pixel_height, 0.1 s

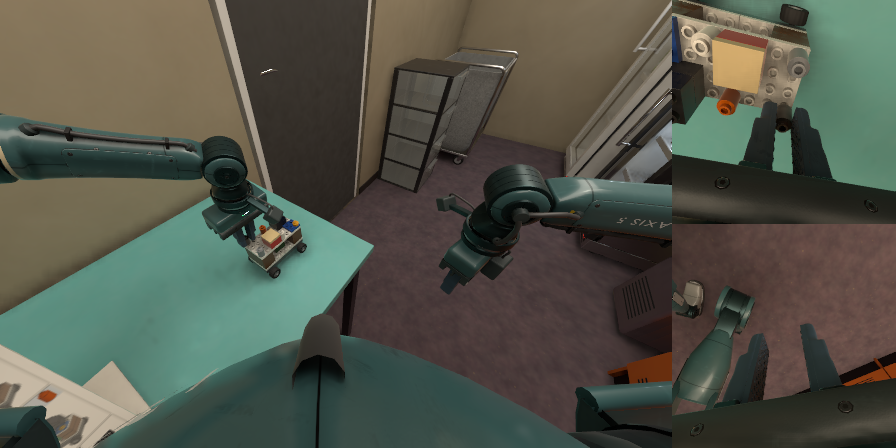R 227 385 222, 1 100 0, 80 -1 60, 30. L -204 387 333, -14 98 10, -60 0 -80, 15. Base. Head -3 46. Camera 498, 0 72 70, 100 0 0

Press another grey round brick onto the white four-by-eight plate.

L246238109500500500486 B500500500
